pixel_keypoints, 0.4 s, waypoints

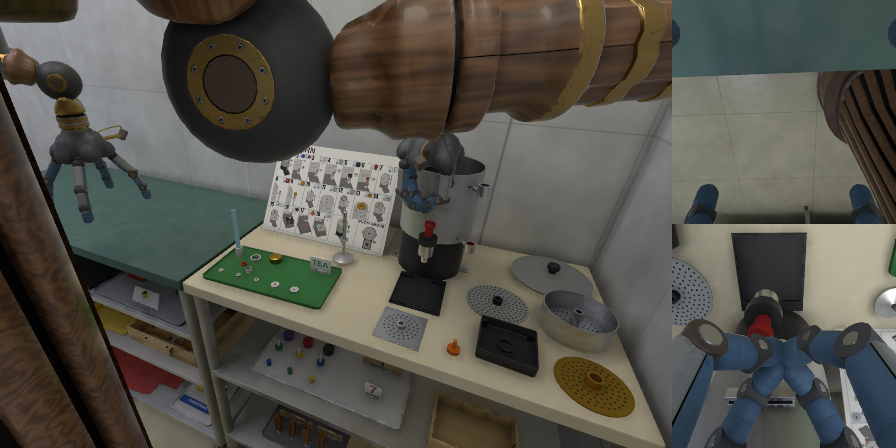R 192 -39 742, 1 84 54, -37 -50 79, 1, tips 0 -11 172, 9 -1 170, 0 9 170, -9 -1 170. L -620 -68 872, -2 88 47, 94 -14 31, 195, tips 0 110 179, 110 0 179, 0 -110 179, -110 0 179. Base. Camera 548, 2 -89 -46

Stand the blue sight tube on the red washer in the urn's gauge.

R524394566526473544518461568t500489507i514500509m500514509r487501509 L249393501 B500500500
